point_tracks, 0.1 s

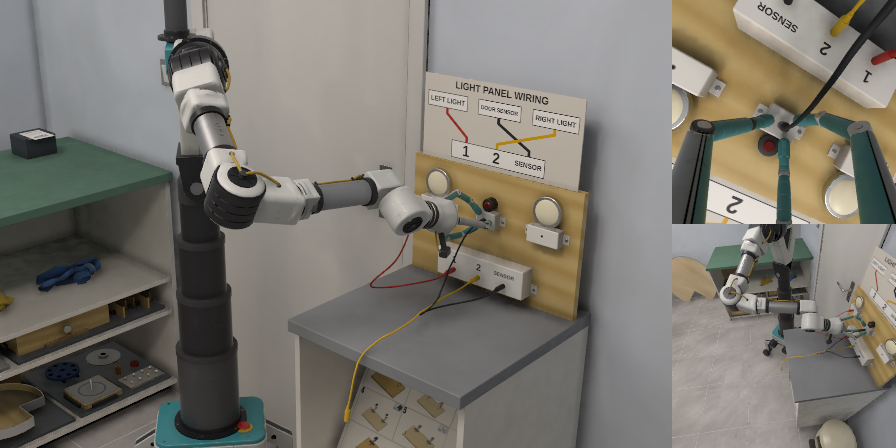R 329 -8 2098, 66 6 75, -72 -24 65, 27, tips 0 -21 200, 17 10 199, -17 10 199. Base. Camera 927, 0 -94 -35
0: (449.4, 216.4, 2.007)
1: (487.4, 222.1, 2.082)
2: (470.4, 217.2, 2.113)
3: (0.000, -0.021, 0.200)
4: (0.017, 0.010, 0.199)
5: (-0.017, 0.010, 0.199)
base: (0.000, 0.000, 0.000)

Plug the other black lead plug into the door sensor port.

0: (446.0, 219.1, 1.997)
1: (484.1, 224.6, 2.073)
2: (467.4, 219.8, 2.103)
3: (0.000, -0.020, 0.200)
4: (0.016, 0.009, 0.199)
5: (-0.016, 0.010, 0.199)
